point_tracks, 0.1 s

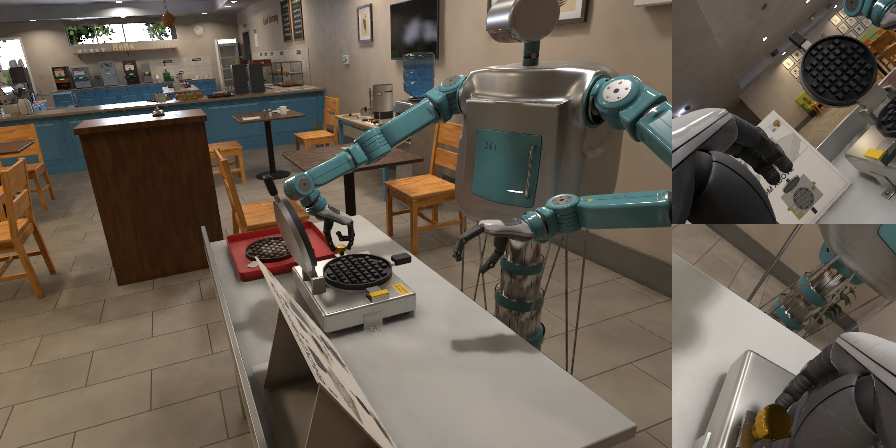R 14 65 1358, 7 93 36, 100 -8 2, 17, tips 15 25 125, 15 70 125, 6 44 74. L 304 83 1035, -52 82 26, 85 46 25, 58, tips 15 -10 124, 21 -83 125, 4 -83 126. Base. Camera 652, -6 -93 -35
0: (337.0, 206.7, 1.315)
1: (333.4, 245.7, 1.358)
2: (346.0, 244.6, 1.359)
3: (0.015, 0.025, 0.125)
4: (0.015, 0.070, 0.125)
5: (0.006, 0.044, 0.074)
10: (503.0, 216.2, 1.004)
11: (483.6, 267.5, 1.045)
12: (456.8, 252.3, 1.025)
13: (0.015, -0.010, 0.124)
14: (0.021, -0.083, 0.125)
15: (0.004, -0.083, 0.126)
base: (0.000, 0.000, 0.000)

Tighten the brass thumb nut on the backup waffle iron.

0: (337.3, 206.7, 1.316)
1: (336.3, 245.4, 1.358)
2: (343.0, 244.9, 1.358)
3: (0.015, 0.031, 0.125)
4: (0.015, 0.066, 0.125)
5: (0.006, 0.043, 0.074)
